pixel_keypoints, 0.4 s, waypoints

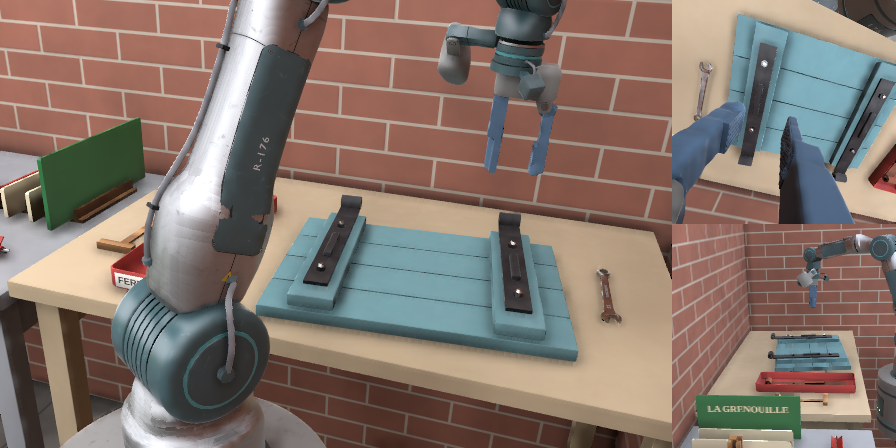R 237 -90 939, -8 90 44, -97 -17 18, 45. Base. Camera 518, 4 -91 -41

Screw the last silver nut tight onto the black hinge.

R671275486680403485635396483 B500500500
